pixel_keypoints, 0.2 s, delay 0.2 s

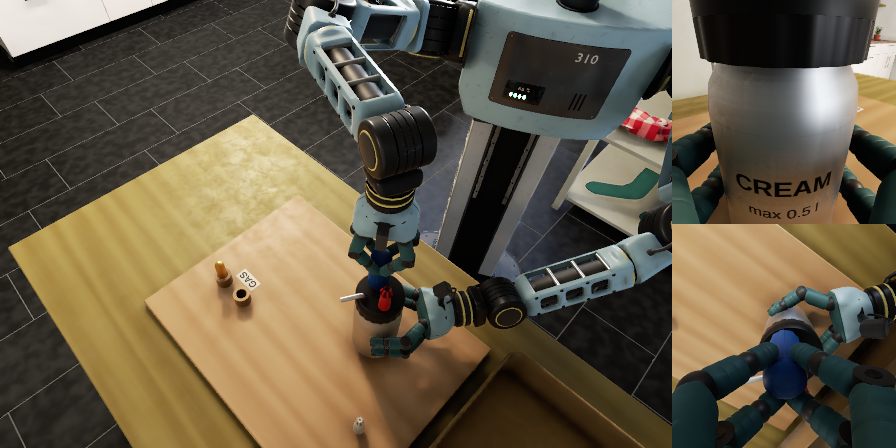R 65 50 662, 0 62 78, 98 16 -13, 7, tips 19 -11 130, 19 12 130, -19 8 130, -19 -5 130. L 66 167 781, -99 15 2, -11 -78 62, 70, tips 18 42 131, 19 -44 131, -19 -45 131, -19 42 131. Base. Camera 793, 0 -63 -78

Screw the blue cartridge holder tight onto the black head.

R551469499532547500556552499t500495500i500505500m500505500r500495501 L605628500534615494541674506t500472496i501543489m501542490r501457489 B500500500
